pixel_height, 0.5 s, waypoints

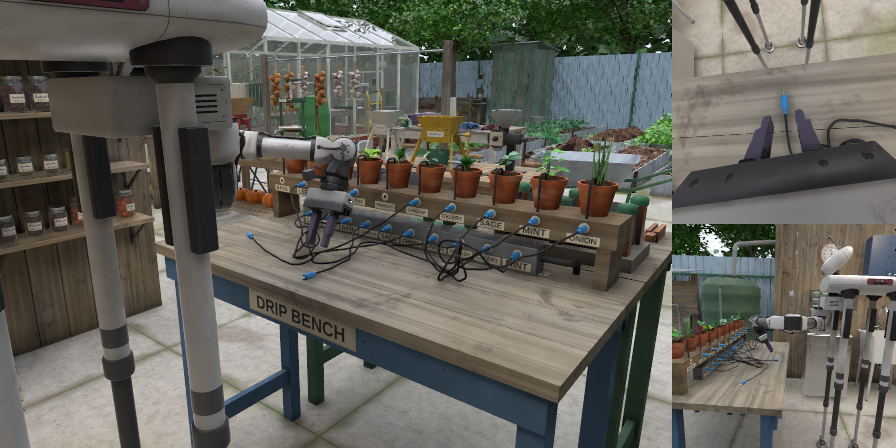R -48 354 1172, -29 87 -41, -83 -1 56, 31. Base. Camera 438, 0 26 97, 100 1 0

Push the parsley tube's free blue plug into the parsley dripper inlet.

R311266027501514500500 B500500500
